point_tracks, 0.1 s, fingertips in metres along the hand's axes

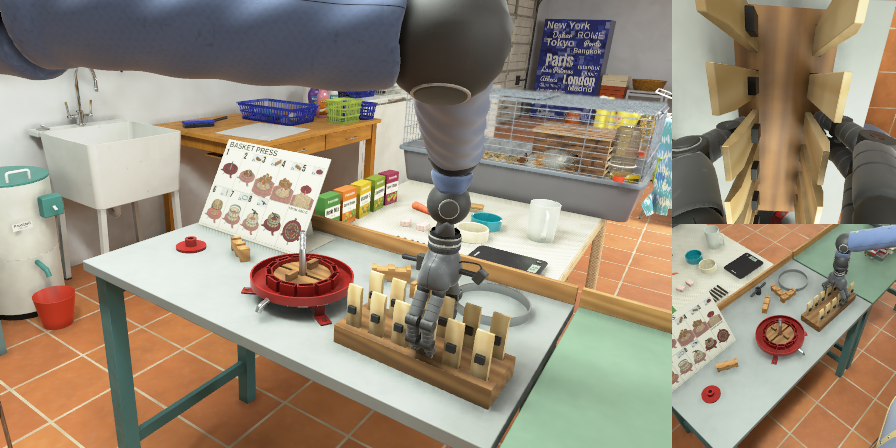R 193 211 1025, -3 94 34, -60 26 -76, 82, tips 0 -56 177, 15 48 178, -15 48 178. Base. Camera 1415, 4 -94 -34
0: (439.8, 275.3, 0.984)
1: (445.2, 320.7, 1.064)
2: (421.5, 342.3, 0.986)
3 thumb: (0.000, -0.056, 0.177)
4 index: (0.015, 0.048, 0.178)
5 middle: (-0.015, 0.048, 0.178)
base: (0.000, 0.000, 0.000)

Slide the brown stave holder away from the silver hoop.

0: (435.0, 279.6, 0.966)
1: (438.3, 326.9, 1.040)
2: (418.1, 346.1, 0.973)
3 thumb: (0.000, -0.038, 0.176)
4 index: (0.015, 0.037, 0.177)
5 middle: (-0.015, 0.038, 0.177)
